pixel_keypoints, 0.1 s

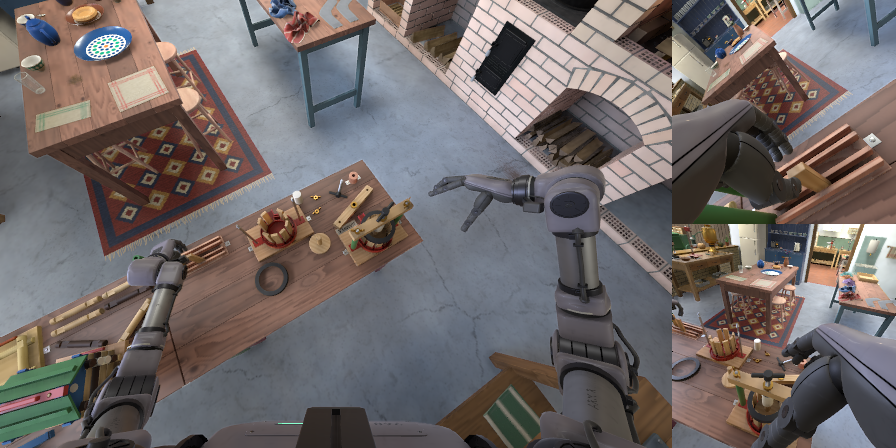R 292 -38 576, -42 55 72, -51 -80 31, 96, tips 15 -12 123, 26 105 124, 5 106 125, -16 106 122, -40 102 103. L -581 117 858, 0 36 93, 50 81 -31, 29, tips 15 -25 124, 22 -69 125, 5 -69 125, -11 -40 66, -27 -37 59. Base. Head 0 69. Camera 981, 0 -36 -93

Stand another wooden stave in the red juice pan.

R654427500t500500500 L328533513351551514349539509t500495500i500503500m500505500r500500500l500500500 B500500500
